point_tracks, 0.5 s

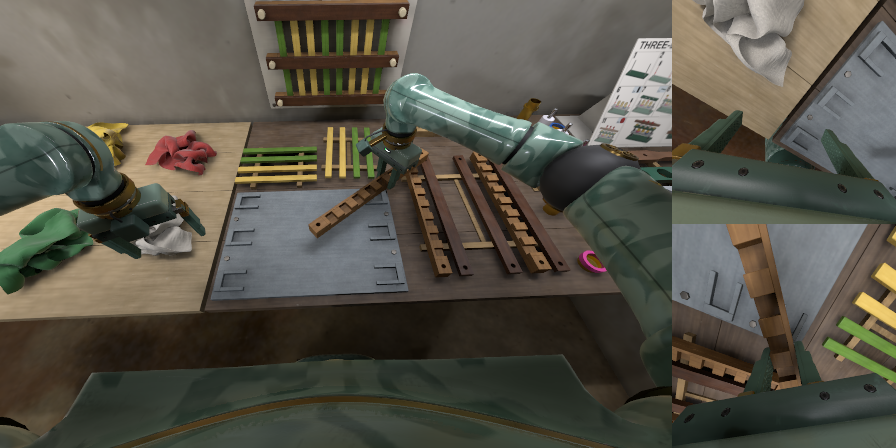R 132 -116 588, 0 54 84, -64 -65 41, 30. L -333 32 444, 0 54 84, 91 -35 23, 110. Base. Camera 519, 0 -54 -84
0: (395.4, 139.8, 0.487)
1: (392.2, 184.1, 0.578)
2: (378.3, 173.4, 0.599)
10: (118.1, 201.7, 0.343)
11: (201.4, 227.4, 0.459)
12: (130.7, 251.7, 0.429)
base: (0.000, 0.000, 0.000)

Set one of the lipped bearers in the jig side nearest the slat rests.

0: (336.7, 141.4, 0.483)
1: (337.4, 186.0, 0.574)
2: (334.9, 174.9, 0.595)
10: (117.9, 201.8, 0.343)
11: (201.3, 227.5, 0.459)
12: (130.6, 251.8, 0.429)
